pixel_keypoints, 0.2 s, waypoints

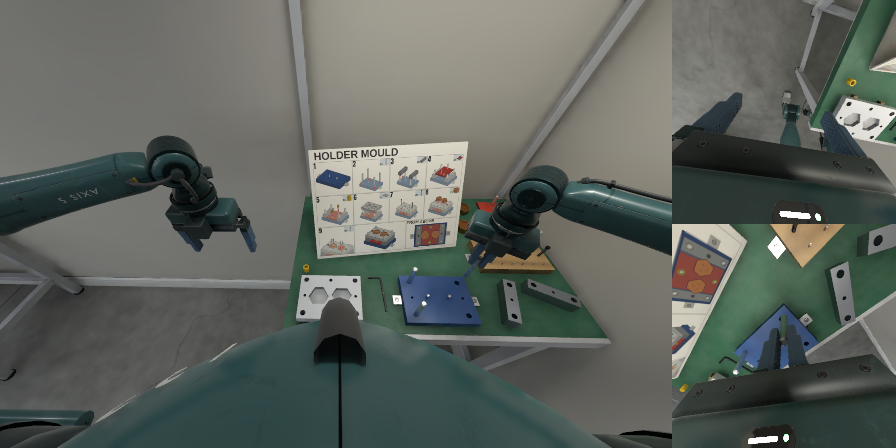R 327 83 515, 1 67 74, 86 38 -35, 11. L -243 47 491, 0 67 74, 100 1 -1, 110. Base. Camera 556, 0 -67 -74

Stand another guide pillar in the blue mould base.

R661511514629557507638563515 L364471500 B500500500
